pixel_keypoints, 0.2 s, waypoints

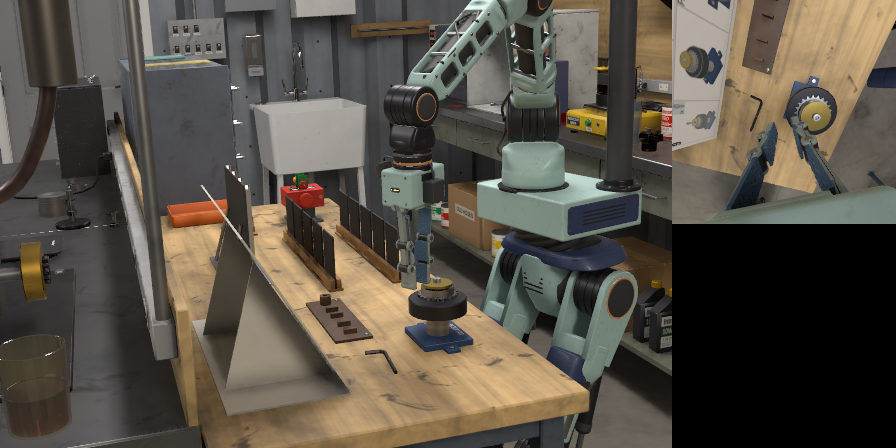R 134 83 1462, 5 97 25, 67 -22 71, 26. Base. Camera 1419, -5 -97 -24

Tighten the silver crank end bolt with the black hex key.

R571472495569582492577571497 B500500500
